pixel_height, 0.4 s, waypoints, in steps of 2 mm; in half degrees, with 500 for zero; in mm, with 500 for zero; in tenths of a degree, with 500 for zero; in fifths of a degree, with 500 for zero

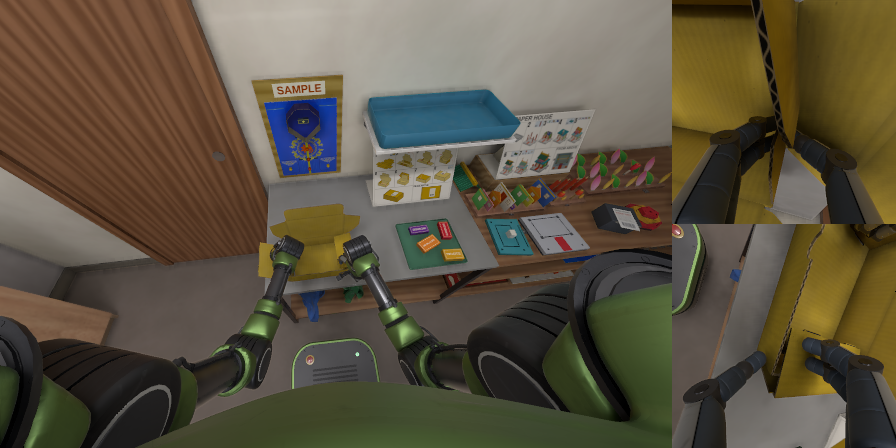R 46 872 351, -26 89 38, -52 -46 72, 40, tips 0 -28 145, 12 28 146, -12 30 145. L -196 915 415, 14 94 33, -98 17 -8, 0, tips 0 4 144, 12 -9 146, -12 -9 145. Base. Head -6 57. Camera 1726, 0 84 54, 100 0 0

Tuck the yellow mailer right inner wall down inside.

R349266423498462488502t500499500i500501500m500499502 L291257402498500500500t500481491i500533475m500525487 B500500500 E501500
